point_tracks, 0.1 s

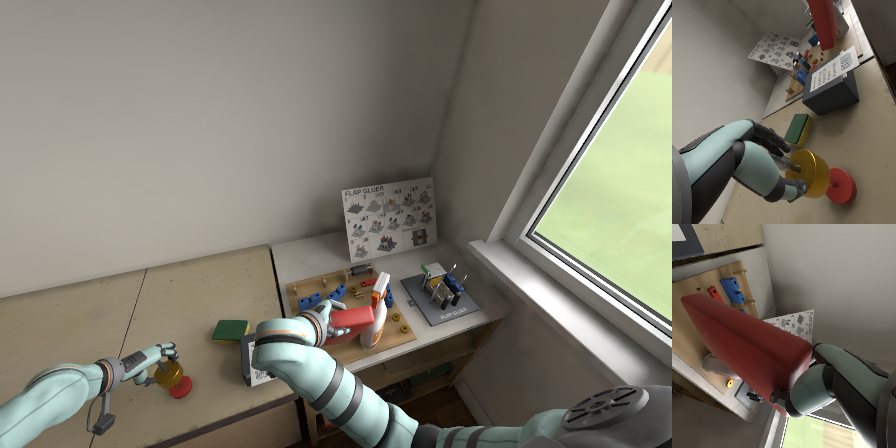R 21 219 546, 68 53 51, -6 -65 76, 0, tips 11 31 103, 16 43 104, 2 42 102. L -411 344 600, -4 69 73, -47 62 -62, 39, tips 13 -13 104, 18 -65 105, 3 -65 105. Base. Head -22 36. Camera 1486, 2 -79 -62
0: (303.4, 304.2, 0.484)
1: (345.0, 329.2, 0.538)
2: (344.1, 320.4, 0.553)
3: (0.011, 0.031, 0.103)
4: (0.016, 0.043, 0.104)
5: (0.002, 0.042, 0.102)
10: (134.8, 352.0, 0.513)
11: (150.1, 380.7, 0.582)
12: (172.5, 356.2, 0.618)
13: (0.013, -0.013, 0.104)
14: (0.018, -0.065, 0.105)
15: (0.003, -0.065, 0.105)
base: (0.000, 0.000, 0.000)
head: (-0.383, 0.627)

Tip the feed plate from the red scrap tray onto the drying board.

0: (303.4, 304.2, 0.484)
1: (344.9, 329.1, 0.537)
2: (344.1, 320.3, 0.553)
3: (0.013, 0.060, 0.087)
4: (0.016, 0.029, 0.098)
5: (0.005, 0.031, 0.096)
10: (134.1, 351.2, 0.511)
11: (149.5, 380.0, 0.580)
12: (172.0, 355.5, 0.617)
13: (0.012, -0.014, 0.104)
14: (0.018, -0.065, 0.106)
15: (0.003, -0.066, 0.106)
head: (-0.381, 0.628)
